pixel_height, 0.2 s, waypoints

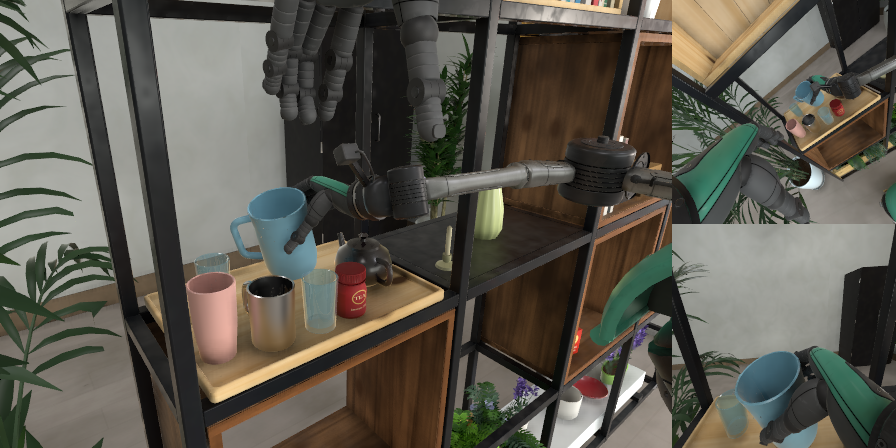R -83 253 687, -76 65 4, -24 -34 91, 88, tips 15 -8 124, 20 97 126, 4 92 126, -13 90 123, -28 91 108. L 22 36 321, 0 100 0, 60 0 -80, 96, tips 15 12 123, 21 -106 124, 4 -106 125, -13 -107 122, -28 -104 102. Camera 429, 0 35 94, 100 0 0

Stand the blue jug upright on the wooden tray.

R282225163476509515485t501544501i501486502m500480498r499497500l500500500 L366111394
